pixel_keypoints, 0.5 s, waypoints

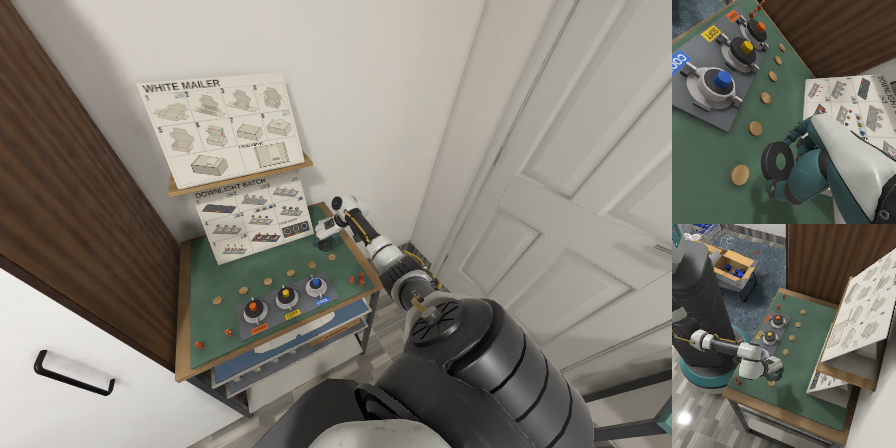R -41 79 890, -6 55 83, -98 15 -16, 35, tips 15 14 125, 15 82 125, 6 45 63, -11 43 56, -22 42 51. Base. Head -43 42. Camera 753, 0 -74 -67

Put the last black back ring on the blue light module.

R490504503494526501484529504t501518498i501482498m500500500r500499500l501500500 B496503482 E500500
